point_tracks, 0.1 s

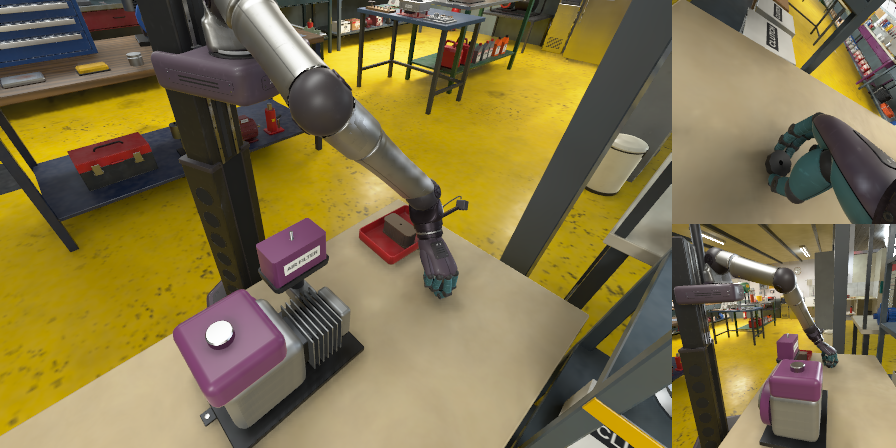R 250 153 816, -1 75 66, 34 63 -70, 27, tips 15 23 124, 24 65 126, 6 64 125, -10 40 65, -22 39 59. Base. Camera 674, 1 -75 -67
0: (447.2, 251.2, 0.736)
1: (430.6, 277.6, 0.832)
2: (441.1, 291.8, 0.800)
3: (0.015, 0.023, 0.124)
4: (0.024, 0.065, 0.126)
5: (0.006, 0.064, 0.125)
6: (-0.010, 0.040, 0.065)
7: (-0.022, 0.039, 0.059)
base: (0.000, 0.000, 0.000)

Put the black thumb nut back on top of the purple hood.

0: (447.2, 251.2, 0.736)
1: (432.4, 279.9, 0.827)
2: (439.3, 289.3, 0.805)
3: (0.017, 0.039, 0.120)
4: (0.023, 0.058, 0.123)
5: (0.006, 0.058, 0.122)
6: (-0.010, 0.040, 0.062)
7: (-0.021, 0.040, 0.056)
